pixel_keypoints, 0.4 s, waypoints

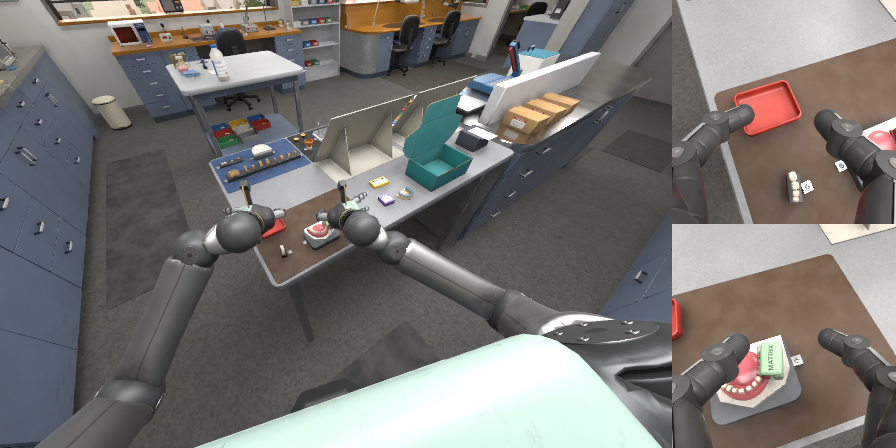R -5 -46 695, -26 -24 93, 95 -26 20, 50, tips 0 -35 145, 23 101 130, 0 33 147, -23 101 130. L -205 -30 647, -10 -20 97, 99 -14 7, 44, tips 0 32 145, 23 -102 129, 0 -30 147, -23 -102 129. Base. Camera 1497, 0 -66 -75

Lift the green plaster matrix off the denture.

R501496537482488536505481533t500500500i500502499m500501500r500502499 L436509547445498543423506523t500500500i500499500m500500500r500499500 B500500500
